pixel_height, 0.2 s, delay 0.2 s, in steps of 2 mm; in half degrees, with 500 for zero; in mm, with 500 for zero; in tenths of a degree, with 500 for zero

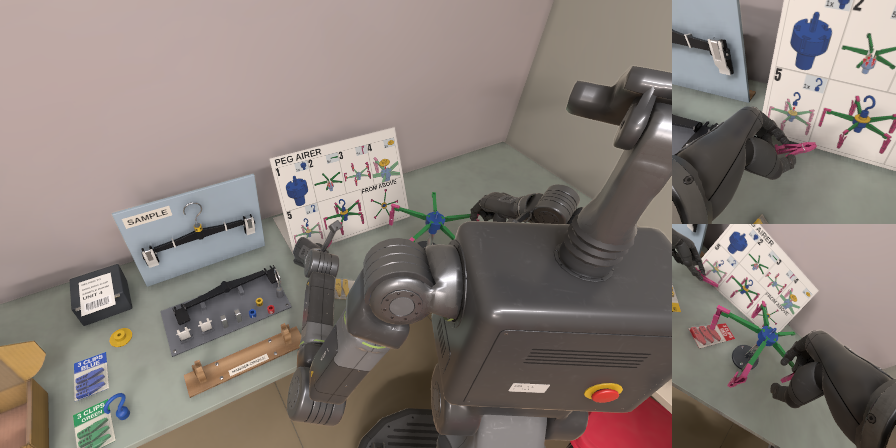R 387 716 761, -7 98 20, -54 -20 81, 19, tips 15 23 124, 15 71 126, 7 44 74, -10 40 66, -22 39 60. L -35 867 816, 37 73 58, 85 0 -53, 8, tips 16 -30 124, 16 -63 126, 7 -44 66, -10 -42 58, -22 -41 53. Base. Camera 1709, 1 68 73, 100 -1 0

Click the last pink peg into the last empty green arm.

R480226496500500500501t500500500i500500500m500500500r500500500l500500500 L319247424504505502492t500495499i500505499m500500500r500500500l500500500 B500500500
